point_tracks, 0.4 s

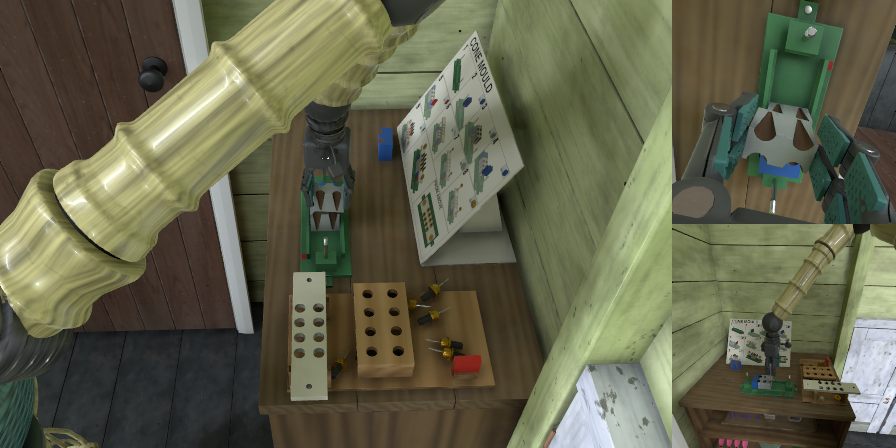R -14 -59 1275, 1 66 75, -100 -5 6, 58. Base. Camera 1852, 0 -67 -74
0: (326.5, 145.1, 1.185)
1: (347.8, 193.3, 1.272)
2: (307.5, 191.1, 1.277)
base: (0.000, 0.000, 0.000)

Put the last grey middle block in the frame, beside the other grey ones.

0: (323.2, 162.1, 1.179)
1: (342.1, 208.1, 1.269)
2: (306.6, 209.0, 1.268)
